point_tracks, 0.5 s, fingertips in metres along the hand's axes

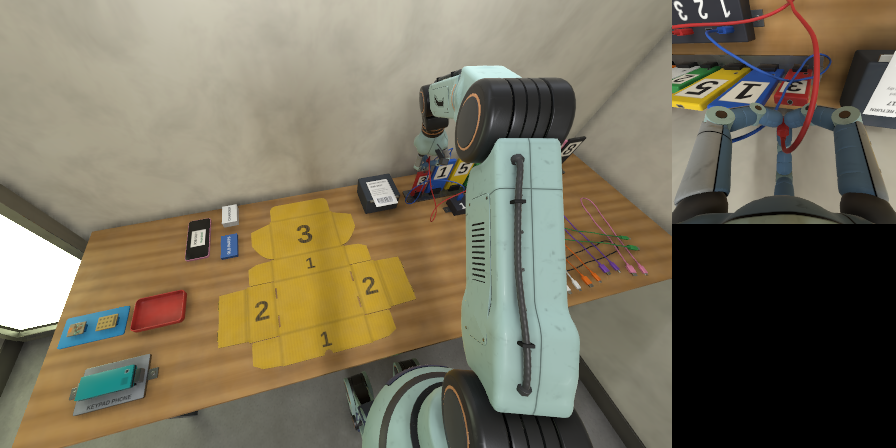R 302 -196 845, 22 44 87, -93 -18 32, 5, tips 0 -11 131, 8 4 130, -10 6 132. Base. Camera 1509, 0 -58 -82
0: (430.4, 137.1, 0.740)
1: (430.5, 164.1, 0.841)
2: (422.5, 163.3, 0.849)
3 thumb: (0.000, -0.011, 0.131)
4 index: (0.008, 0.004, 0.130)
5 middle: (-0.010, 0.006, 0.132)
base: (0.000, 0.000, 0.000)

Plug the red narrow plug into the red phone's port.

0: (438.1, 129.8, 0.747)
1: (429.6, 163.1, 0.840)
2: (423.4, 162.0, 0.843)
3 thumb: (0.000, -0.001, 0.125)
4 index: (-0.004, -0.002, 0.122)
5 middle: (0.005, -0.003, 0.120)
